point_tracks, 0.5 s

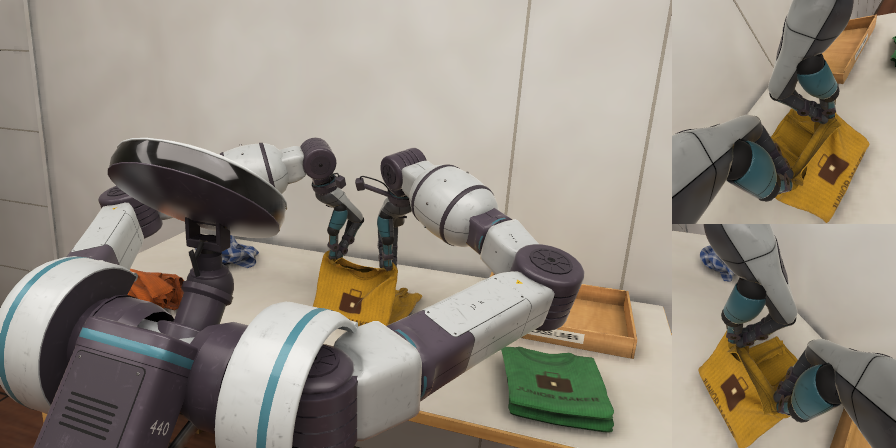R 125 93 1488, -4 100 4, 2 -4 100, 0, tips 20 51 153, 31 61 155, 6 68 154. L 4 72 1540, -23 97 13, -73 -8 -68, 0, tips 20 -48 154, 29 -60 154, 5 -63 154. Base. Camera 1487, 3 -95 -30
0: (388.3, 211.9, 1.483)
1: (386.5, 261.3, 1.478)
2: (386.0, 260.5, 1.498)
3: (0.020, 0.051, 0.153)
4: (0.031, 0.061, 0.155)
5: (0.006, 0.068, 0.154)
10: (347.2, 205.6, 1.525)
11: (333.5, 251.4, 1.533)
12: (339.3, 251.8, 1.547)
13: (0.020, -0.048, 0.154)
14: (0.029, -0.060, 0.154)
15: (0.005, -0.063, 0.154)
base: (0.000, 0.000, 0.000)

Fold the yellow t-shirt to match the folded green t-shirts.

0: (396.0, 219.9, 1.553)
1: (394.9, 267.1, 1.540)
2: (394.2, 266.7, 1.560)
3: (0.023, 0.071, 0.146)
4: (0.029, 0.049, 0.150)
5: (0.006, 0.063, 0.152)
10: (359.0, 214.4, 1.591)
11: (343.8, 257.7, 1.595)
12: (349.1, 258.5, 1.609)
13: (0.024, -0.069, 0.146)
14: (0.029, -0.048, 0.149)
15: (0.006, -0.057, 0.151)
